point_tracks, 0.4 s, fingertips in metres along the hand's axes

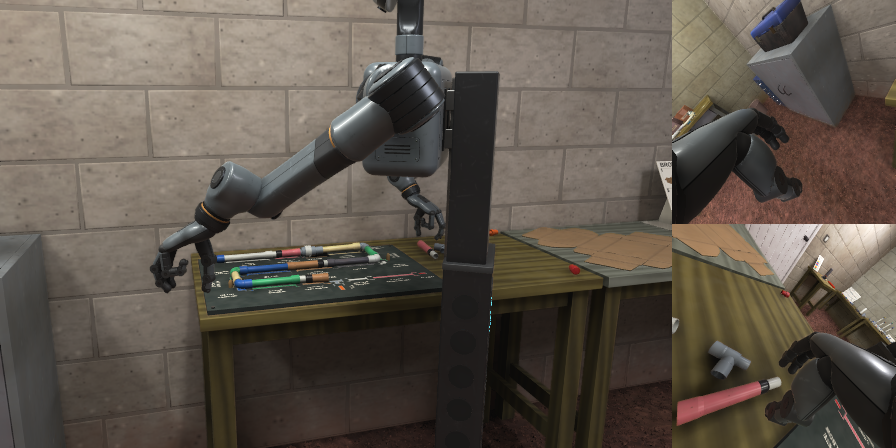R 310 32 1902, 0 98 21, 80 12 -58, 56, tips 17 10 123, 27 83 125, 6 83 125, -13 40 66. L -282 114 1083, 0 98 22, 99 4 -14, 56, tips 16 -11 123, 27 -83 124, 6 -83 124, -13 -40 67. Base. Camera 543, 0 -97 -23
0: (428.7, 197.0, 1.876)
1: (417.5, 231.0, 1.924)
2: (437.9, 234.0, 1.880)
3 thumb: (0.017, 0.010, 0.123)
4 index: (0.027, 0.083, 0.125)
5 middle: (0.006, 0.083, 0.125)
6 ring: (-0.013, 0.040, 0.066)
10: (183.4, 221.4, 1.057)
11: (205.8, 284.0, 1.077)
12: (167.8, 281.9, 1.088)
13 thumb: (0.016, -0.011, 0.123)
14 index: (0.027, -0.083, 0.124)
15 middle: (0.006, -0.083, 0.124)
16 ring: (-0.013, -0.040, 0.067)
base: (0.000, 0.000, 0.000)

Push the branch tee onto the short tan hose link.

0: (444.6, 195.7, 1.926)
1: (432.9, 229.1, 1.970)
2: (454.3, 231.4, 1.934)
6 ring: (-0.013, 0.040, 0.067)
10: (183.3, 221.4, 1.057)
11: (205.8, 284.0, 1.077)
12: (167.7, 281.9, 1.088)
15 middle: (0.006, -0.084, 0.124)
